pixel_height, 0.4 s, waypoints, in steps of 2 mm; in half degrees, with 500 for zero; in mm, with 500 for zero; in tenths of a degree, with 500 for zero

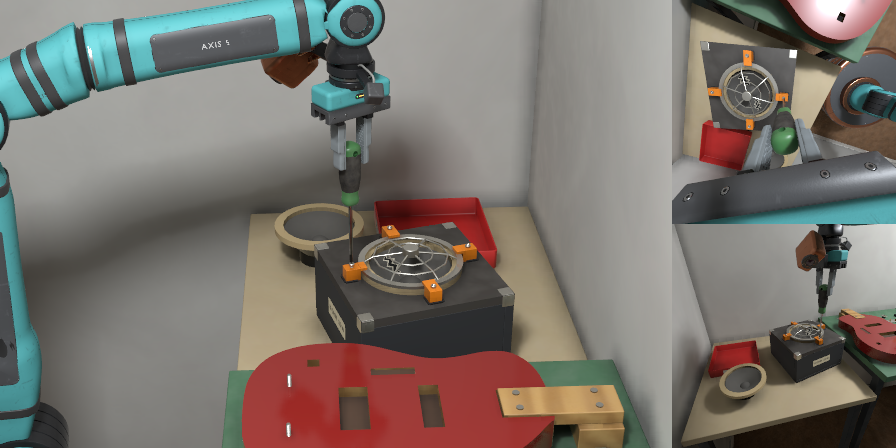R 11 703 1526, -1 100 0, -82 -1 -57, 31. Base. Camera 1814, -1 47 88, 100 2 0

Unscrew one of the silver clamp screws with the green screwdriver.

R349156556500622500469 B500500500
